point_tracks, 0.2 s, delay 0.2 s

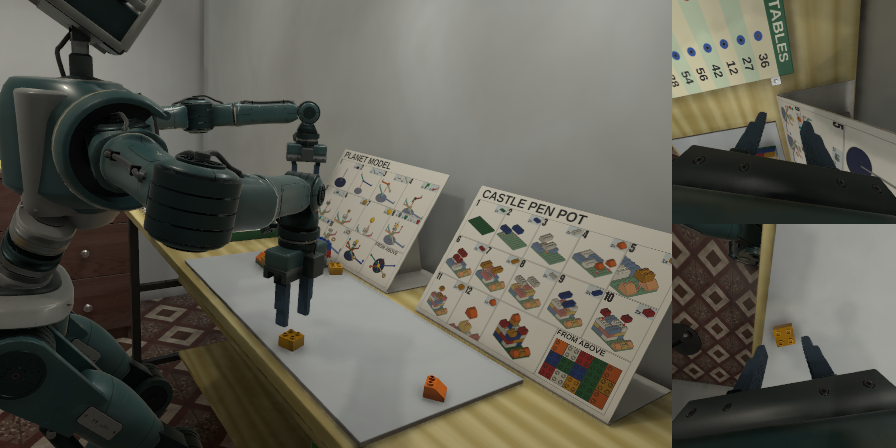R -72 150 849, -8 96 26, 55 -18 82, 48. L -91 -109 1449, -7 97 25, 99 3 16, 48. Base. Camera 441, 8 -96 -26
0: (296.7, 244.2, 0.818)
1: (279.3, 318.4, 0.821)
2: (304.2, 305.5, 0.877)
10: (305.8, 143.3, 1.419)
11: (315.3, 185.7, 1.455)
12: (291.7, 184.7, 1.444)
base: (0.000, 0.000, 0.000)

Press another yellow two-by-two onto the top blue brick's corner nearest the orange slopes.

0: (296.1, 254.8, 0.822)
1: (278.8, 328.7, 0.825)
2: (303.7, 315.2, 0.881)
10: (305.8, 143.3, 1.420)
11: (315.3, 185.7, 1.455)
12: (291.7, 184.7, 1.444)
